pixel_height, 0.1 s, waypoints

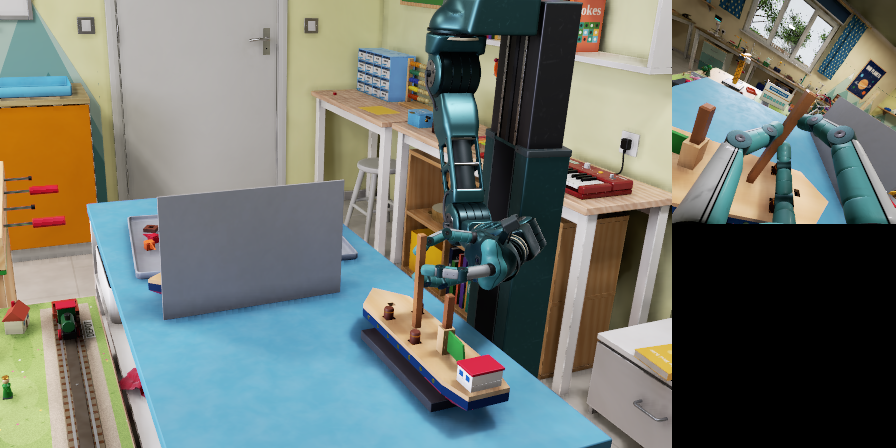R 164 456 1082, -94 1 -34, -34 0 94, 24, tips 0 -10 154, 23 13 157, -21 12 156. Base. Camera 624, 1 34 94, 100 -3 0

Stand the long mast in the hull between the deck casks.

R425271160500499499485t500515493i494497498m503498499 B500500500
